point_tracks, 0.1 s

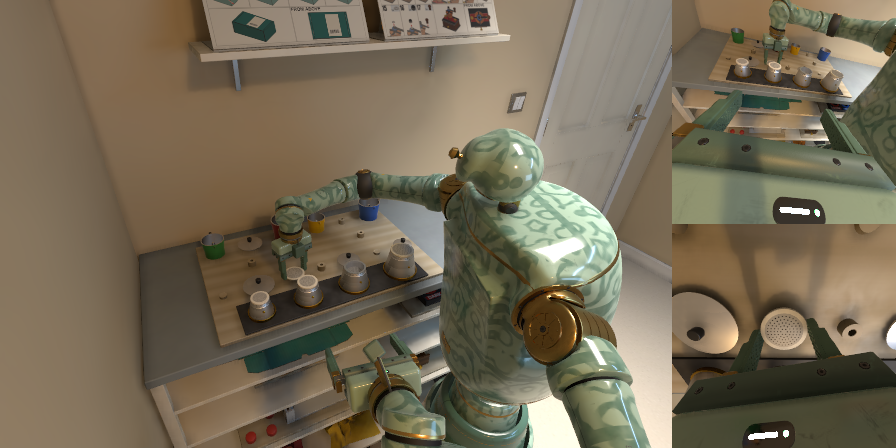R -128 142 1163, 0 85 53, 78 -33 53, 61. L 48 221 676, -24 -22 95, 97 -15 21, 110. Base. Camera 1637, 0 -85 -53
0: (290.4, 237.0, 1.099)
1: (281.6, 275.1, 1.141)
2: (304.0, 264.4, 1.184)
10: (386.5, 391.2, 0.562)
11: (396.1, 340.0, 0.689)
12: (326.2, 356.1, 0.662)
base: (0.000, 0.000, 0.000)

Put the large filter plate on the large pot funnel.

0: (290.8, 233.4, 1.093)
1: (283.3, 271.1, 1.137)
2: (303.1, 261.8, 1.175)
10: (386.4, 391.2, 0.562)
11: (396.0, 340.0, 0.689)
12: (326.1, 356.1, 0.662)
